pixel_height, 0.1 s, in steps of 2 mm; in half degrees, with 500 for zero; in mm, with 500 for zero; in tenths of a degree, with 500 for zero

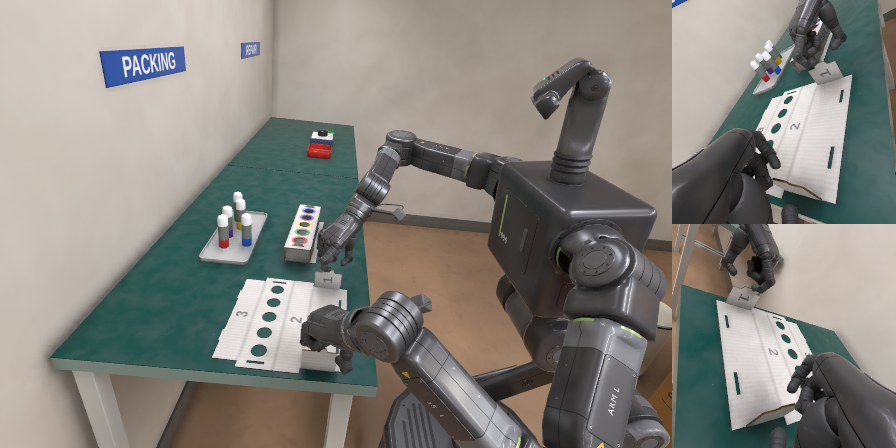R 49 508 726, -9 99 -10, -67 -14 -73, 25, tips 16 19 107, 17 75 108, 6 44 74, -10 40 66, -21 39 60. L 37 509 467, -8 99 11, 60 14 -79, 26, tips 16 -18 106, 16 -75 108, 6 -44 74, -10 -40 66, -22 -40 60. Base. Camera 1366, 5 46 88, 99 -10 0

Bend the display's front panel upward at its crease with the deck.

R333271425500500500501i500500500m500500500r499500500l500499500 L327354425t500500500i500500500m500500499r500500499l501500499 B500500500
